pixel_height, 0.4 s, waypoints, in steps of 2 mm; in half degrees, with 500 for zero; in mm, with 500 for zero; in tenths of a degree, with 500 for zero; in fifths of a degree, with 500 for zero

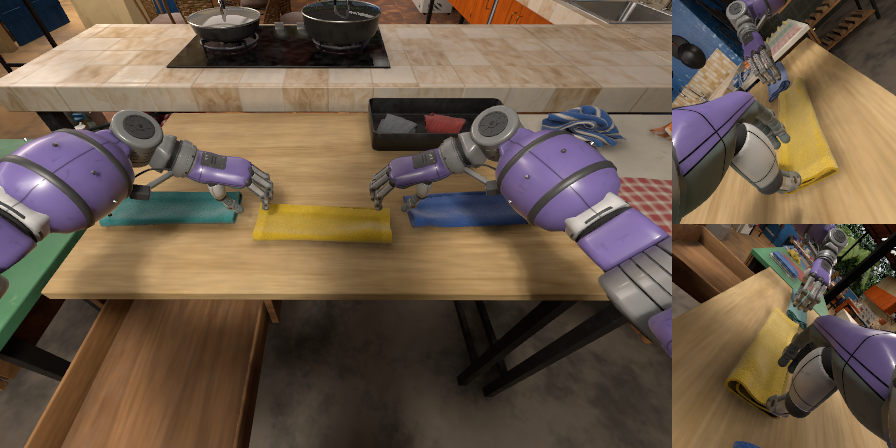R 117 429 429, -20 97 13, -98 -21 0, 40, tips 15 19 125, 21 75 125, 4 74 125, -12 75 122. L -173 428 427, 21 97 14, -97 22 -7, 40, tips 15 -19 124, 21 -74 126, 4 -74 125, -13 -75 122. Base. Head 0 49. Camera 1306, 0 75 66, 100 0 0

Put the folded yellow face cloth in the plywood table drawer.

R385218417499500501499t500500500i500500500m500500500r500500500 L261215418500516501500t500500500i500500500m500500500r500500500 E500500
